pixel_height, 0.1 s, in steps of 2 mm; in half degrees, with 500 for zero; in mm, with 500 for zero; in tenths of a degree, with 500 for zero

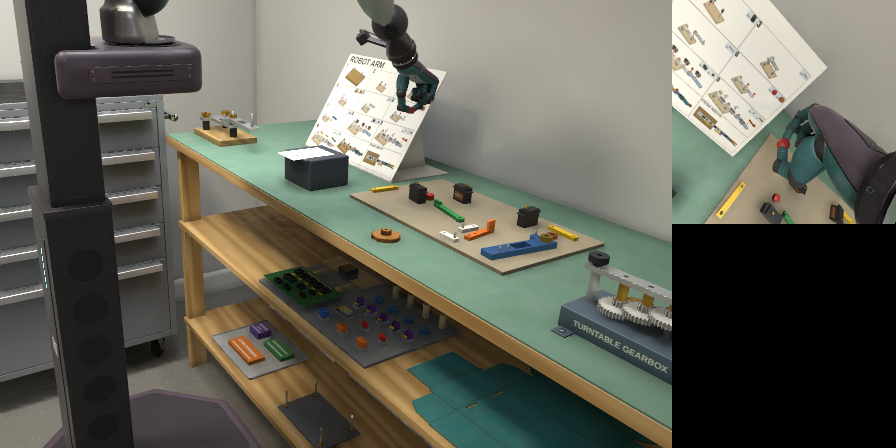R 187 273 1454, 1 100 1, 71 -1 70, 5, tips 18 33 106, 18 60 108, 7 45 63, -10 43 56, -22 42 51. Base. Camera 1301, 1 36 93, 100 -4 0

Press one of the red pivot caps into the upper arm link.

R384108514500486500495t500507497i501491495m500499501r500500500l500500500 B500500500
